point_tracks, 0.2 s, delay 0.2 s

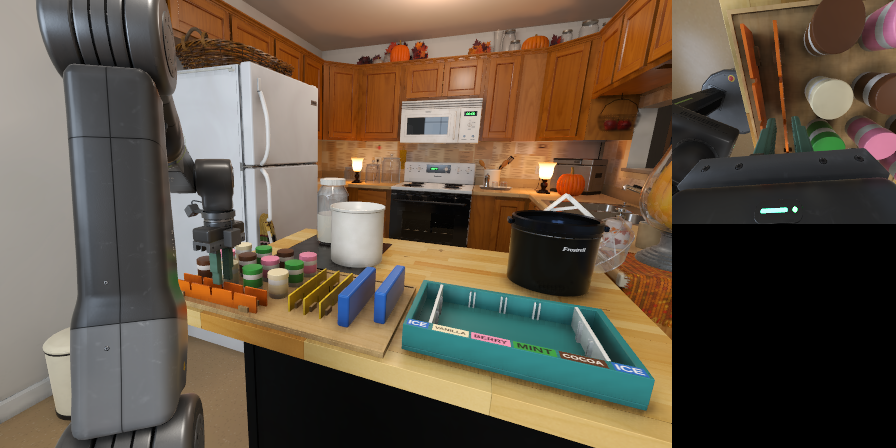R -256 119 738, -1 98 21, 40 -19 90, 22. Base. Camera 337, 2 -98 -22
0: (218.4, 223.6, 0.712)
1: (215.1, 278.5, 0.719)
2: (228.3, 272.4, 0.757)
base: (0.000, 0.000, 0.000)

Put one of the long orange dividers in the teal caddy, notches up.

0: (219.1, 232.3, 0.717)
1: (215.7, 286.8, 0.724)
2: (228.8, 280.2, 0.761)
